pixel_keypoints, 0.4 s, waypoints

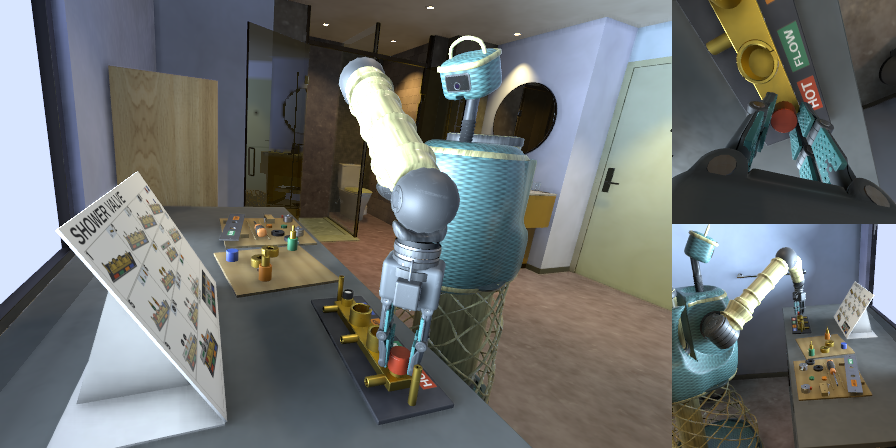R 98 191 502, -9 96 25, 93 17 -33, 30. Base. Camera 364, 9 -96 -25

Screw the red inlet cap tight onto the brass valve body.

R574579501542682494584694508 B500500500
